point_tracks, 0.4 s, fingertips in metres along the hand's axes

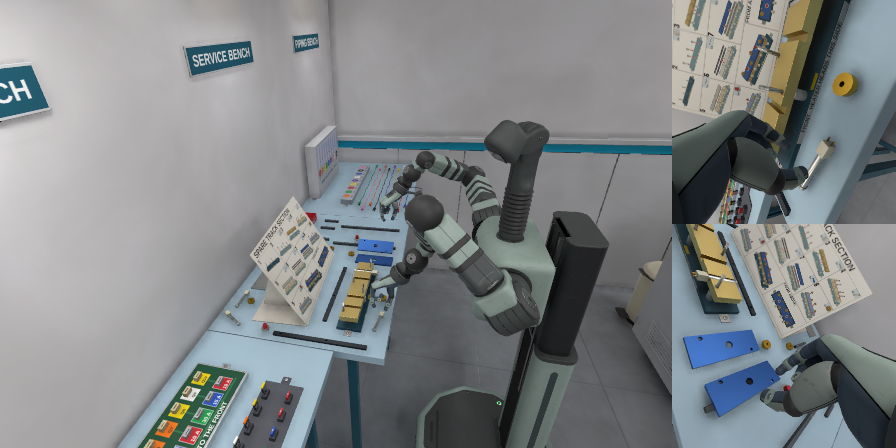R 212 -23 1463, 5 88 48, -98 14 -15, 12, tips 13 22 105, 13 57 105, 5 37 62, -8 34 55. L 140 261 1152, -9 98 17, 90 15 -40, 15, tips 13 -20 104, 13 -59 105, 5 -36 62, -9 -34 55. Base. Camera 842, -6 -88 -48
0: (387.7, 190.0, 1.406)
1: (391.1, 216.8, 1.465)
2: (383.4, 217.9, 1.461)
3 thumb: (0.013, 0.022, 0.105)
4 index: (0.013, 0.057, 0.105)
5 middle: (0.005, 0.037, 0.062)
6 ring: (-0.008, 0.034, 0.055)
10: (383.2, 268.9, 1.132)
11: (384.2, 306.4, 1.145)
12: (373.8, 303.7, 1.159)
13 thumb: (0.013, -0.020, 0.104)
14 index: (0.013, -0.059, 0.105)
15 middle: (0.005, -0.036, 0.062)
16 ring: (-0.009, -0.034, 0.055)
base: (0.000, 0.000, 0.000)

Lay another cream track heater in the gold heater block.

0: (387.5, 190.2, 1.404)
1: (390.9, 216.9, 1.464)
2: (383.3, 218.0, 1.459)
3 thumb: (0.013, 0.021, 0.105)
5 middle: (0.005, 0.036, 0.062)
10: (385.6, 271.1, 1.157)
11: (386.3, 308.3, 1.165)
12: (375.6, 305.6, 1.179)
13 thumb: (0.013, -0.019, 0.105)
15 middle: (0.005, -0.037, 0.062)
16 ring: (-0.009, -0.034, 0.056)
